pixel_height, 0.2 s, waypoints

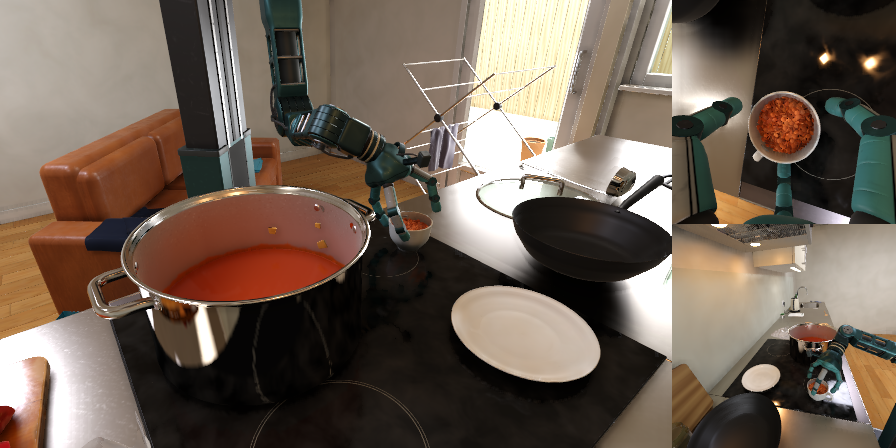R 142 357 708, 39 91 -13, -90 35 -27, 107, tips 0 -62 152, 54 31 152, -54 31 152. Camera 420, 0 46 89, 100 1 0

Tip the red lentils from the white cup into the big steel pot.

R408223054500500500479t500509500i489494500m511494500
